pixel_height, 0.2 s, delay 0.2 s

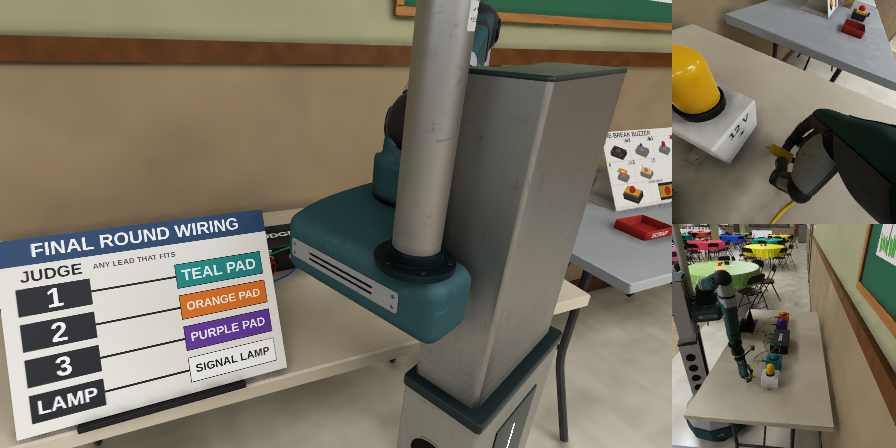R 299 553 1068, -42 87 24, 87 32 36, 1, tips 18 34 106, 19 57 107, 6 45 62. Base. Camera 583, 2 41 91, 100 -4 0

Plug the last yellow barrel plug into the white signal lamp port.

R431245029502498499499t503516492i504483488m500500500 B500500500
